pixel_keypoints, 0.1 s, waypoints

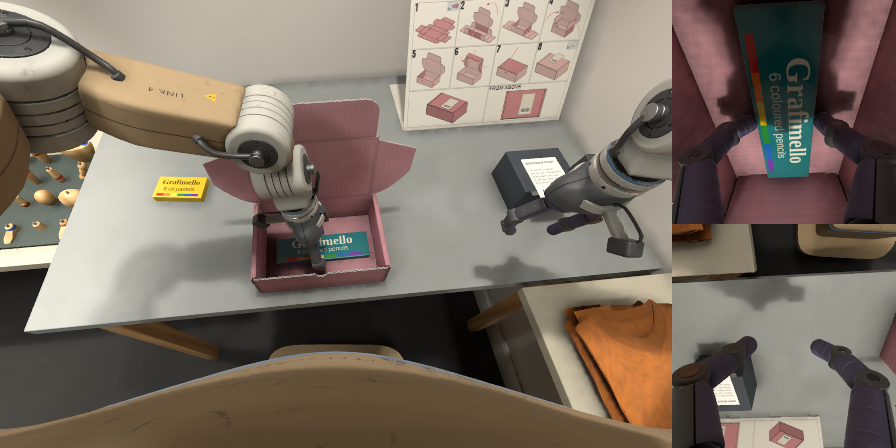R 307 7 467, 0 40 91, -100 1 0, 50, tips 0 -34 146, 0 33 146. L -30 45 600, 17 48 86, -10 -86 50, 52, tips 0 36 146, 0 -33 147. Base. Head 0 60. Camera 564, 0 -50 -87

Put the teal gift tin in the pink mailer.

R756446500719505500671505500t500500500i500500500 L462461392479479428483554393t500515500i500483500 B501500500 E500499
